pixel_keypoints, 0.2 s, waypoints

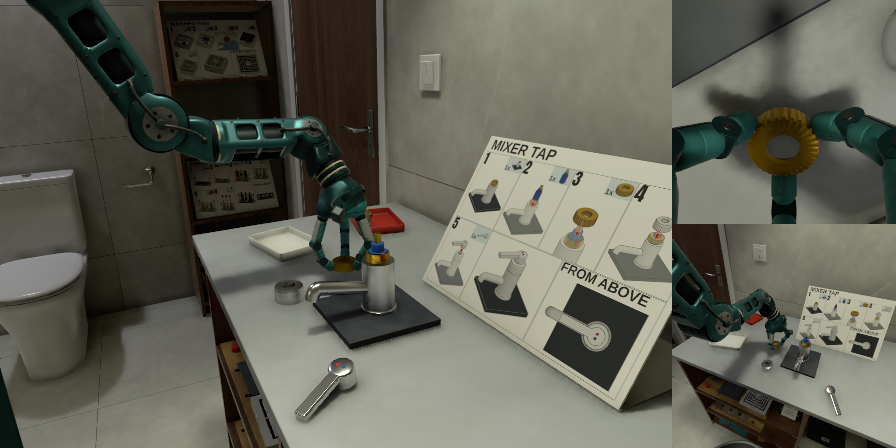R 16 70 954, 5 95 31, -83 -14 55, 41, tips 0 -29 152, 25 14 152, -25 14 152. Camera 1229, -4 -95 -31

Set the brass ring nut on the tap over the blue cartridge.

R506430473519527478499520470t500510496i486492494m515491494
